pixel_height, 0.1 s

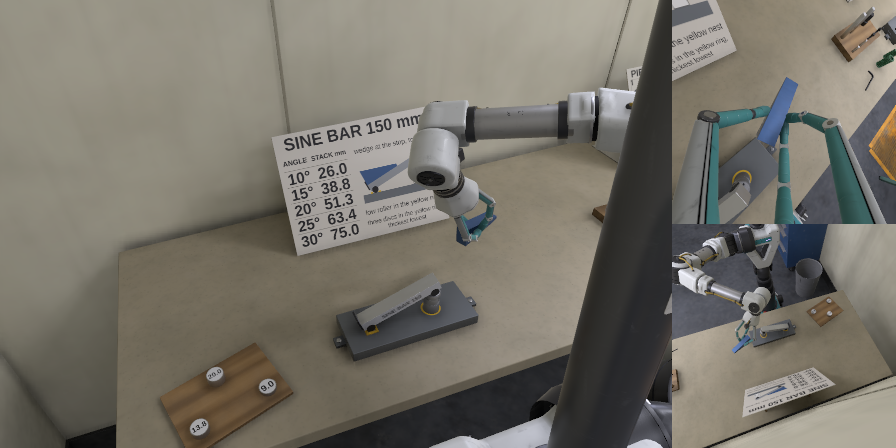R 259 691 834, 43 83 37, 67 -1 -75, 12, tips 0 -29 198, 3 2 200, -4 2 200. Camera 853, -4 62 78, 100 6 0

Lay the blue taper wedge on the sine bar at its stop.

R452239166502513496533t500531490i459476474m541476474
